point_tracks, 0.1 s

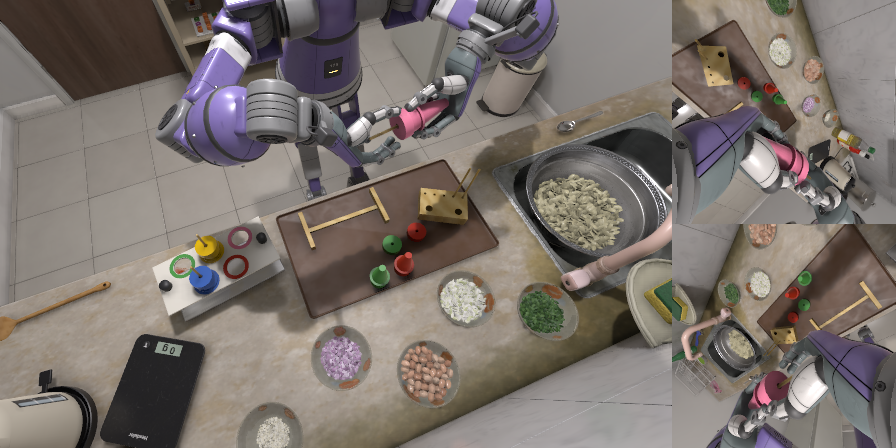R 96 -162 586, 86 -44 26, 6 59 81, 51, tips 15 15 124, 23 82 126, 6 81 125, -10 40 65. L 134 -180 592, -87 48 -11, -26 -63 -73, 32, tips 15 -22 124, 23 -68 125, 5 -69 125, -10 -43 56. Base. Camera 855, -2 -44 -90
0: (330.4, 155.2, 0.555)
1: (392.8, 110.0, 0.557)
2: (389.8, 143.9, 0.614)
3: (0.015, 0.015, 0.124)
4: (0.023, 0.082, 0.126)
5: (0.006, 0.081, 0.125)
6: (-0.010, 0.040, 0.065)
10: (470.7, 87.7, 0.605)
11: (411.6, 104.9, 0.573)
12: (414.4, 130.7, 0.610)
13: (0.015, -0.022, 0.124)
14: (0.023, -0.068, 0.125)
15: (0.005, -0.069, 0.125)
16: (-0.010, -0.043, 0.056)
base: (0.000, 0.000, 0.000)

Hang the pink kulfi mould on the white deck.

0: (332.1, 154.8, 0.556)
1: (394.8, 107.5, 0.554)
2: (391.5, 145.1, 0.617)
3: (0.015, 0.010, 0.124)
4: (0.023, 0.084, 0.126)
5: (0.006, 0.083, 0.125)
6: (-0.010, 0.040, 0.066)
10: (470.7, 87.8, 0.605)
11: (412.0, 108.9, 0.578)
12: (414.0, 127.1, 0.605)
13: (0.020, -0.063, 0.108)
14: (0.021, -0.049, 0.118)
15: (0.005, -0.049, 0.116)
